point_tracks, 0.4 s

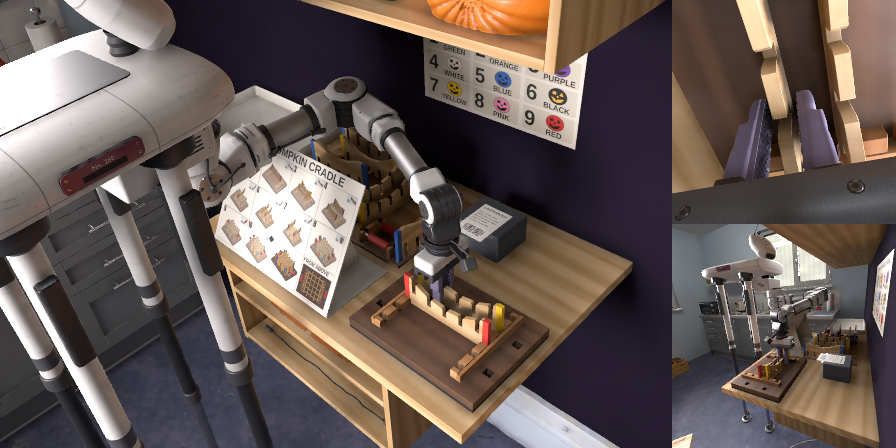R 219 137 1366, 12 77 62, -73 49 -48, 20. Base. Camera 1034, -11 -78 -62
0: (440.4, 245.6, 1.291)
1: (447.8, 284.4, 1.375)
2: (435.2, 294.9, 1.356)
base: (0.000, 0.000, 0.000)

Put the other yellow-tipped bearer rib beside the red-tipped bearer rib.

0: (440.3, 232.6, 1.270)
1: (447.9, 272.8, 1.354)
2: (435.1, 283.3, 1.335)
